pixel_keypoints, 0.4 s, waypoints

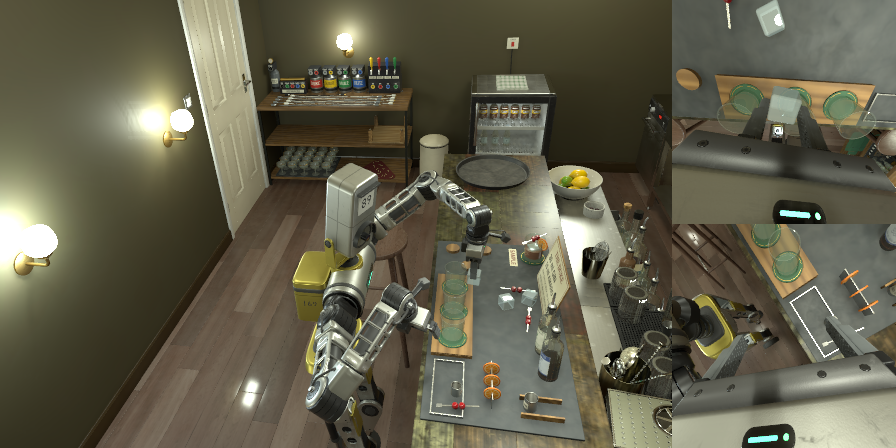R 219 281 1441, 34 49 80, 84 23 -50, 110. L 447 151 1703, 8 84 54, -37 53 -76, 39. Base. Camera 1249, -8 -84 -54

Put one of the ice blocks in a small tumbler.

R568629500 L619529492616582495619568490 B500500500
